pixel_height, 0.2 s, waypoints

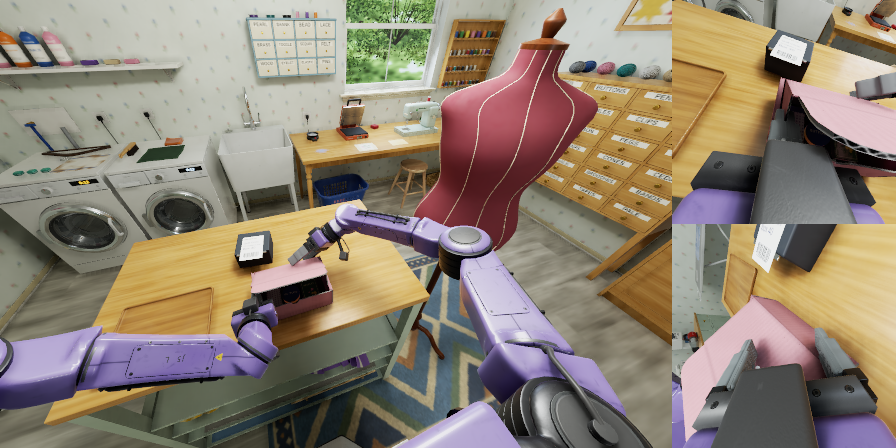R -120 567 487, -75 61 -26, 31 66 68, 84. L -223 562 343, -29 46 84, 93 -5 36, 2. Base. Camera 662, 0 65 76, 100 0 0

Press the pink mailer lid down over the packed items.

R299259093500500500500 L256297100500500500498 B500500500
